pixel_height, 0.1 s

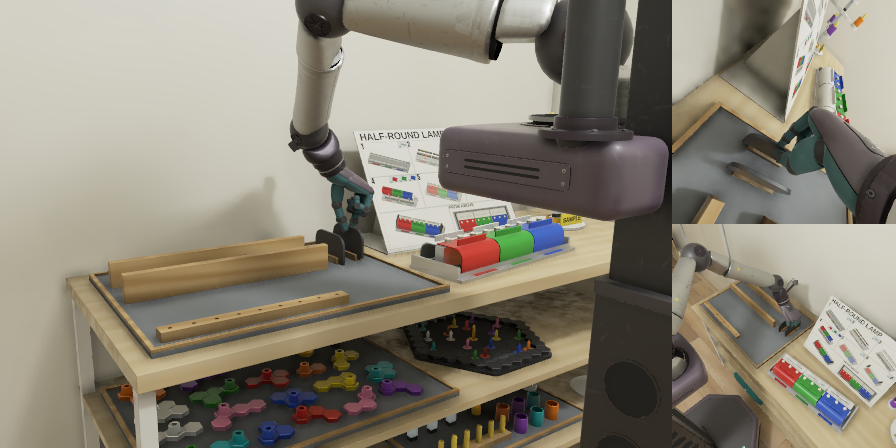R 30 292 1290, -3 100 -2, 84 3 54, 0, tips 15 38 124, 17 54 125, 7 44 65, -10 42 58, -21 41 52. Base. Camera 369, 0 22 98, 100 -1 0

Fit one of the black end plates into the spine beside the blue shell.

R350202127500500500501t501509497i501491496m500500499r500500499l500501499 B500500500
